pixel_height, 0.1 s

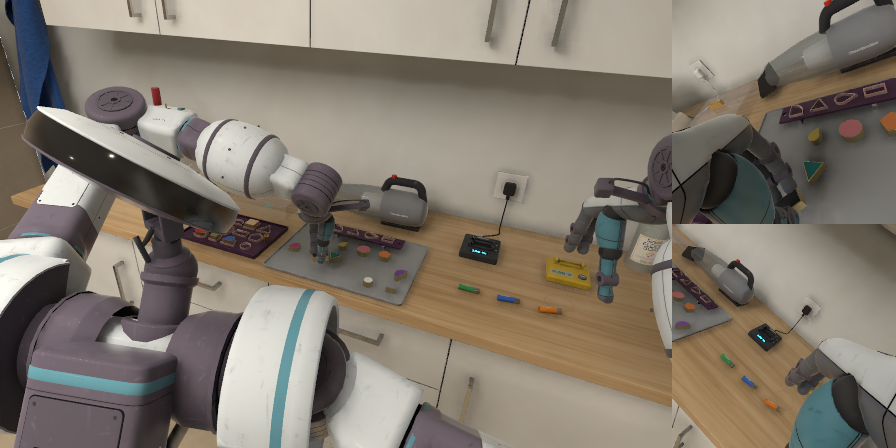R 438 389 595, 0 100 0, 16 0 99, 119, tips 21 -14 152, 30 130 154, 6 130 155. L -22 564 893, 0 100 1, 13 1 -99, 13, tips 22 -41 153, 34 -76 154, 10 -74 155. Base. Camera 623, 1 48 88, 100 -3 0

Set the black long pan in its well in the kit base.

R588265234500500500500 L303242065500511499487t501484495i499507498m499509497 B500500500
